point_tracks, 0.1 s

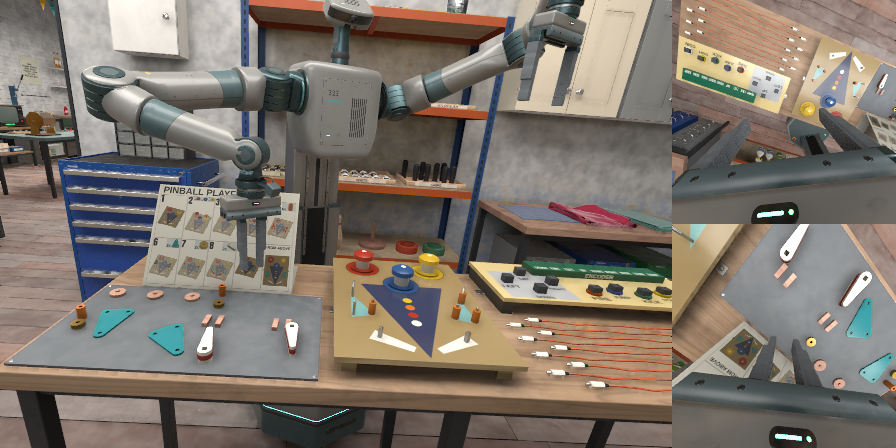R -202 93 801, -7 95 29, -80 12 -59, 29. L 485 -297 786, -7 95 30, -87 9 -48, 128. Base. Camera 452, 7 -95 -30
0: (250.5, 213.6, 0.766)
1: (260.3, 259.8, 0.816)
2: (240.8, 263.6, 0.787)
10: (554.9, 40.2, 0.750)
11: (522.1, 93.9, 0.750)
12: (558.2, 100.0, 0.822)
base: (0.000, 0.000, 0.000)

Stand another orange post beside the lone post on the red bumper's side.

0: (227.4, 216.1, 0.785)
1: (238.3, 261.0, 0.835)
2: (218.3, 264.6, 0.807)
10: (555.1, 40.3, 0.749)
11: (522.2, 94.0, 0.750)
12: (558.4, 100.0, 0.821)
